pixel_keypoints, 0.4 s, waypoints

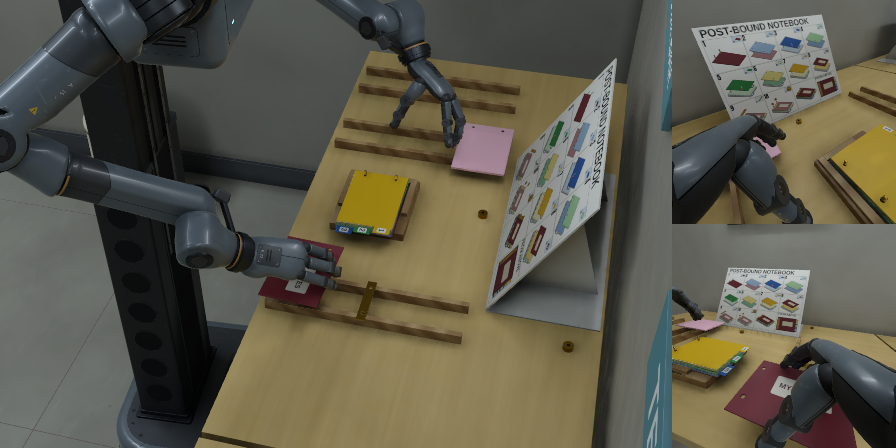R -57 68 1757, 30 25 92, 94 6 -33, 96, tips 17 -12 122, 28 94 125, 6 107 124, -18 105 121. L 169 -179 1981, -23 93 29, -90 -32 30, 96, tips 17 12 122, 29 -105 124, 6 -107 125, -18 -106 121. Base. Camera 1288, -2 -74 -67

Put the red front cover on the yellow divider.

R494445544485474539539476544t499507503i500500500m500494501r500498500 L602271500t500501500i500500500m500499500r500499500 B500500500
